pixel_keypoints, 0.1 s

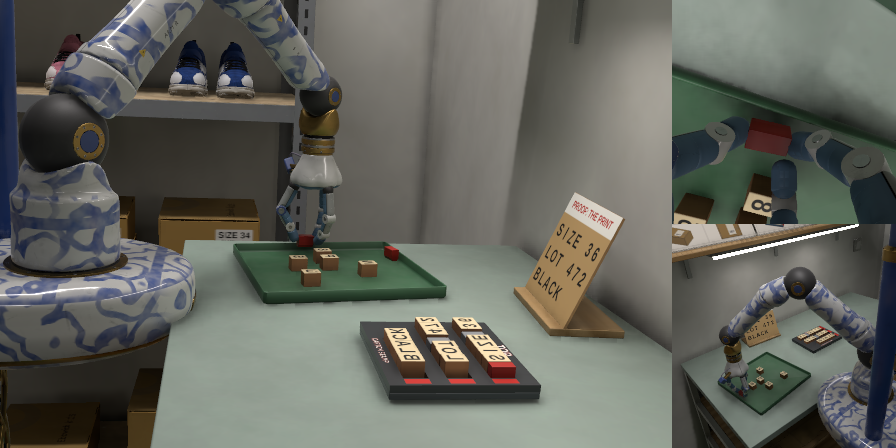R -41 20 1492, -6 98 21, 99 4 11, 23, tips 0 -33 146, 8 5 147, -13 8 147. Base. Camera 372, 5 -98 -21

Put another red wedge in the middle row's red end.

R483394487472492488487494487t500506498i498493498m500500500 B500500500
